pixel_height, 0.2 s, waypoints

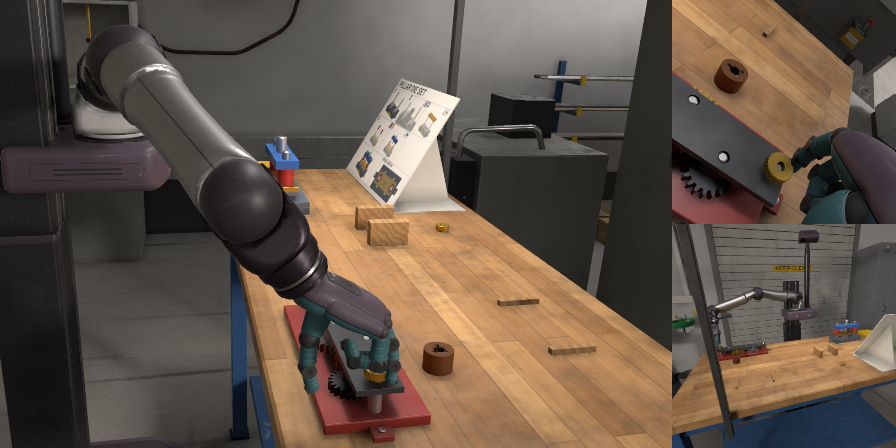R 27 379 629, 0 100 1, 98 0 22, 47, tips 15 8 125, 15 97 124, 6 43 74, -10 40 66, -21 39 60. Base. Camera 447, 1 31 95, 100 -4 0

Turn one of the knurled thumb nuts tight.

R335375067500502500494t500500500i497488501m500500499r500500499l501499499 B500500500
